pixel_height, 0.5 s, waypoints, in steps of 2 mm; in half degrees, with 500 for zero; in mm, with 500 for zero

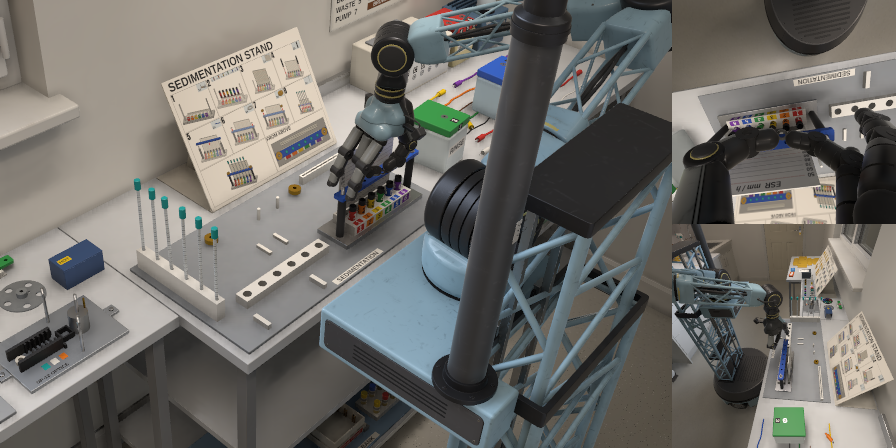R 151 999 1499, 0 100 0, -81 0 -59, 7, tips 0 -18 158, 30 99 173, 0 12 160, -30 100 174. Camera 1952, 4 60 80, 100 -6 0

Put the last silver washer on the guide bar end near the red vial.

R345173479500532500493t500502498i500501500m500496498r500501499
